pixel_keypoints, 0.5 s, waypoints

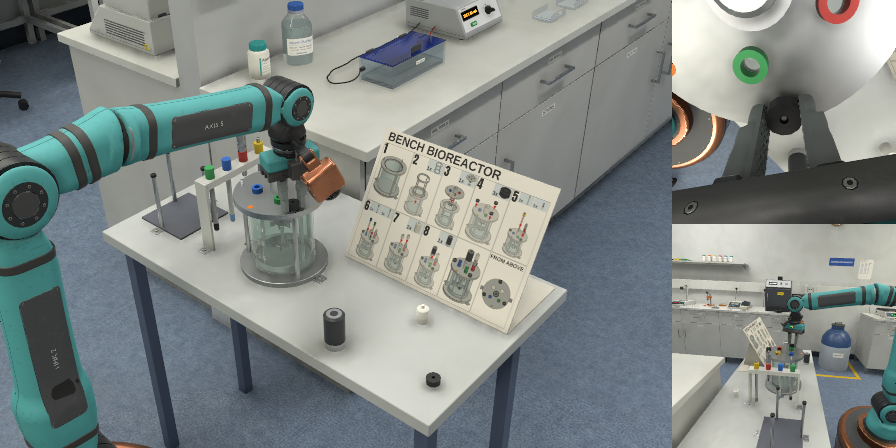R -87 -43 1657, 3 83 55, 89 -27 36, 25. Camera 1072, -3 -84 -55

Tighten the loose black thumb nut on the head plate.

R454389500444462513469473487
